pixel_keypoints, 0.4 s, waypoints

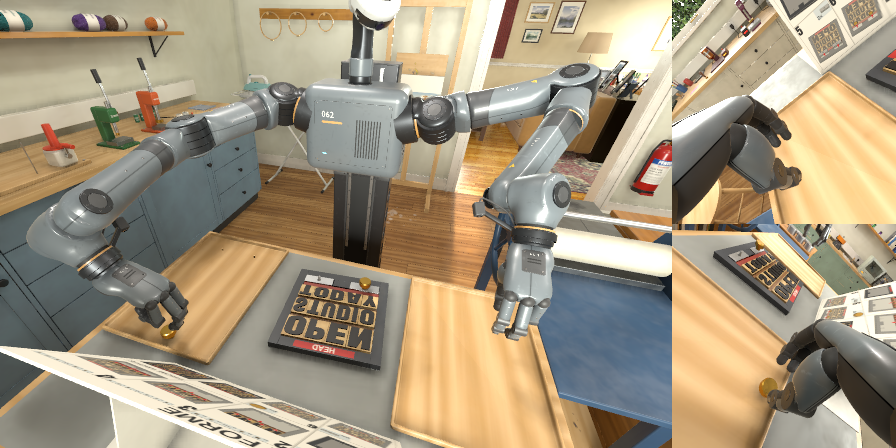R -332 179 580, -1 84 55, 97 13 -19, 36, tips 16 21 123, 26 73 124, 6 73 124, -13 40 66. L 296 164 536, -2 84 55, 31 -52 80, 39, tips 16 -18 124, 26 -74 125, 6 -74 125, -13 -40 66. Base. Camera 538, 2 -84 -55

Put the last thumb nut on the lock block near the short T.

R309575510316638507341646510t500499500i500500500m500500500r500500500 L687559500661618497665653505t500500500i500500500m500500500r500500500 B500500500
